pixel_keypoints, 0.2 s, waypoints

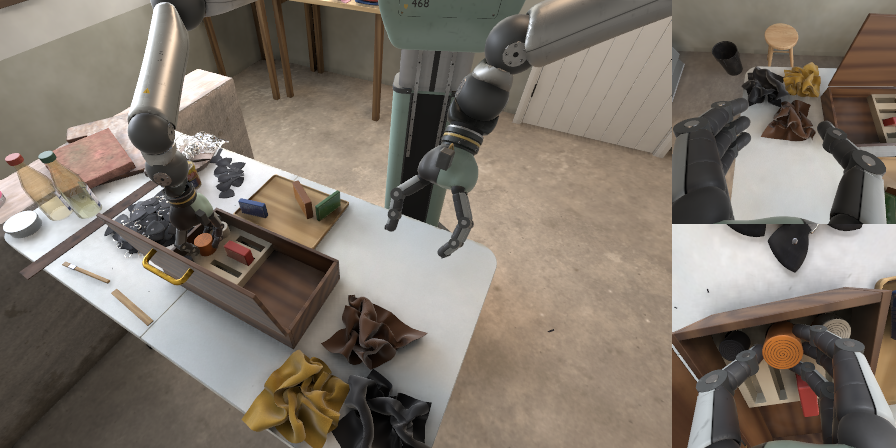R -320 43 876, 4 66 75, 59 -62 51, 39, tips 0 -30 145, 23 18 146, 0 27 146, -23 9 147. L 136 17 584, -38 92 14, -82 -40 41, 79, tips 0 49 145, 23 -48 146, 0 -47 147, -23 -48 146. Base. Camera 729, -4 -67 -74

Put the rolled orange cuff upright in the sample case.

R352475503363534507376517498t500507499i500494498m500496499r500499500 L613411500554495502611534498t500500500i500500500m500500500r500500500 B500500500
